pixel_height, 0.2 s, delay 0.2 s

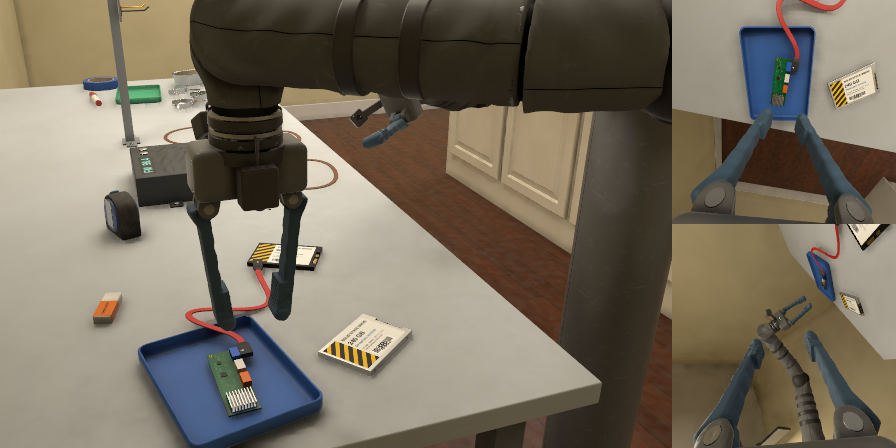R 39 228 933, -42 1 -91, 41 89 -18, 66. L -81 322 551, -2 100 -1, 93 2 37, 37. Camera 439, 0 40 92, 100 0 0

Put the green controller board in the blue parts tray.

R363112211 L265273149500500499500
